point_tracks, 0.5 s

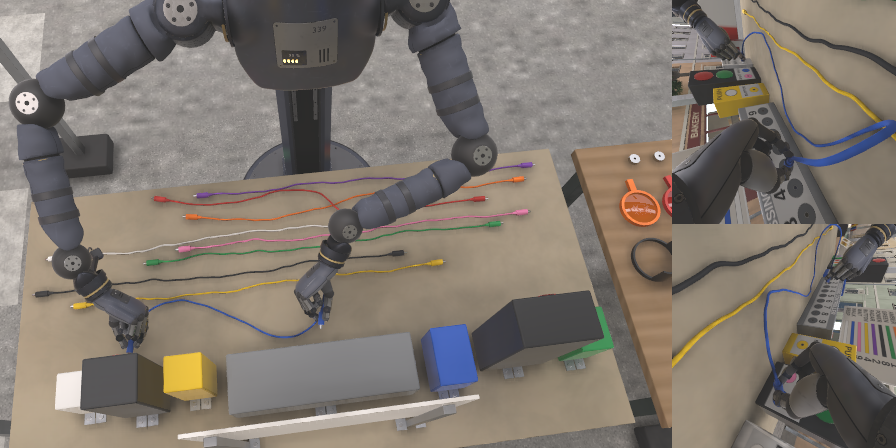R -447 258 1199, -9 94 32, 99 4 15, 2, tips 14 35 124, 17 59 125, 7 45 63, -10 43 56, -22 41 51. L -33 204 1226, 25 91 33, 96 -27 0, 0, tips 9 -39 123, 22 -57 125, 6 -45 63, -10 -43 56, -22 -42 51. Base. Camera 1274, 2 -39 -92
0: (128.0, 291.8, 1.161)
1: (124.4, 341.7, 1.197)
2: (134.9, 341.8, 1.200)
3: (0.014, 0.035, 0.124)
4: (0.017, 0.059, 0.125)
5: (0.007, 0.045, 0.063)
6: (-0.010, 0.043, 0.056)
7: (-0.022, 0.041, 0.051)
10: (305.7, 267.2, 1.187)
11: (324.5, 313.7, 1.226)
12: (315.9, 316.1, 1.226)
13: (0.009, -0.039, 0.123)
14: (0.022, -0.057, 0.125)
15: (0.006, -0.045, 0.063)
16: (-0.010, -0.043, 0.056)
17: (-0.022, -0.042, 0.051)
base: (0.000, 0.000, 0.000)

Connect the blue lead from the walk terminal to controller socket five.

0: (125.5, 299.9, 1.161)
1: (125.6, 350.0, 1.198)
2: (135.5, 349.3, 1.201)
3: (0.016, 0.045, 0.121)
4: (0.018, 0.049, 0.122)
6: (-0.010, 0.044, 0.055)
10: (303.9, 279.3, 1.188)
11: (319.4, 326.4, 1.228)
12: (310.6, 327.9, 1.229)
13: (0.020, -0.047, 0.121)
14: (0.017, -0.051, 0.122)
16: (-0.010, -0.043, 0.055)
